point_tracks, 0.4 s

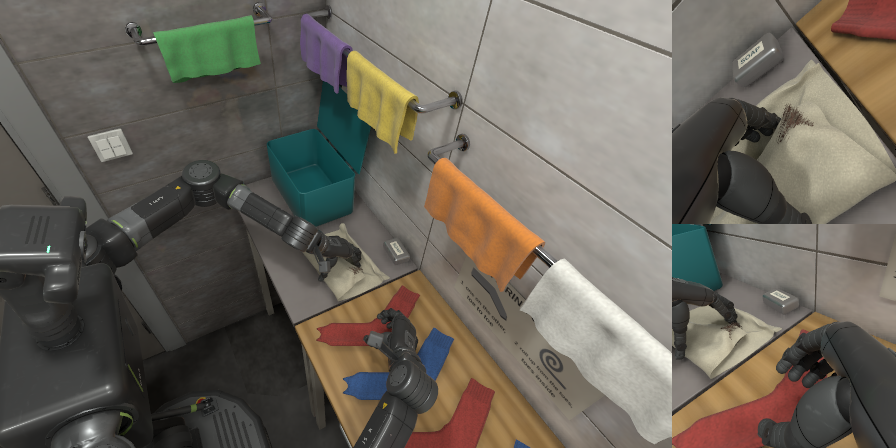R 94 245 903, -49 16 85, 60 -65 47, 47, tips 15 16 124, 21 78 125, 4 78 125, -13 78 121, -28 80 109. L 11 134 1105, 0 69 73, -89 32 -31, 96, tips 15 12 123, 21 -106 124, 5 -107 125, -13 -107 121, -28 -104 102. Base. Camera 1755, 0 -69 -73
0: (408.3, 331.2, 0.801)
1: (366.9, 338.5, 0.888)
2: (382.4, 316.4, 0.919)
3: (0.015, 0.016, 0.124)
4: (0.021, 0.078, 0.125)
5: (0.004, 0.078, 0.125)
6: (-0.013, 0.078, 0.121)
7: (-0.028, 0.080, 0.109)
10: (339.3, 242.4, 1.018)
11: (320.6, 276.9, 1.088)
12: (356.5, 262.3, 1.123)
13: (0.015, 0.012, 0.123)
14: (0.021, -0.106, 0.124)
15: (0.005, -0.107, 0.125)
16: (-0.013, -0.107, 0.121)
17: (-0.028, -0.104, 0.102)
base: (0.000, 0.000, 0.000)

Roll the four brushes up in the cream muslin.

0: (408.3, 331.3, 0.801)
1: (367.0, 338.6, 0.888)
2: (382.5, 316.4, 0.919)
5: (0.004, 0.077, 0.125)
7: (-0.027, 0.080, 0.109)
10: (338.2, 243.2, 1.017)
11: (319.6, 277.6, 1.087)
12: (355.5, 263.0, 1.122)
13: (0.015, 0.011, 0.123)
14: (0.021, -0.105, 0.124)
15: (0.004, -0.105, 0.125)
16: (-0.013, -0.106, 0.121)
17: (-0.028, -0.103, 0.103)
